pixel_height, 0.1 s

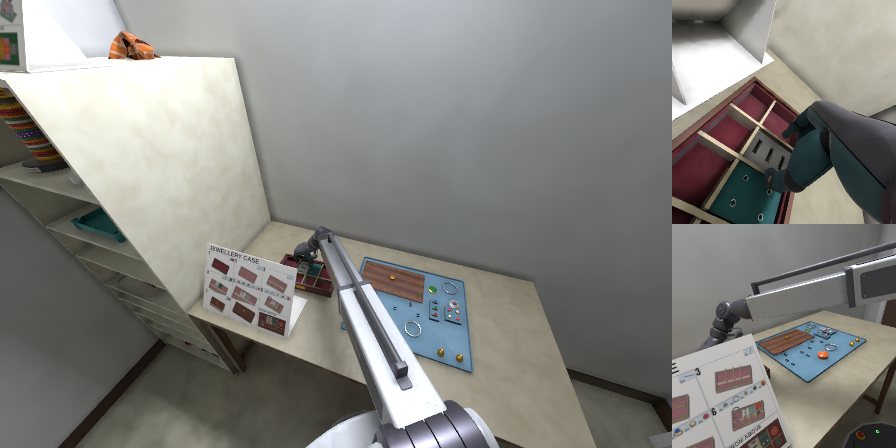R -163 867 762, -1 100 0, -96 -1 29, 30, tips 15 13 122, 15 80 123, 6 36 86, -9 32 78, -19 32 70. Base. Camera 934, 0 63 78, 100 0 0

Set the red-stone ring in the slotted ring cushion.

R307261086500501500487t500509500i500489500m500500501r500500500l501500500 B500500500
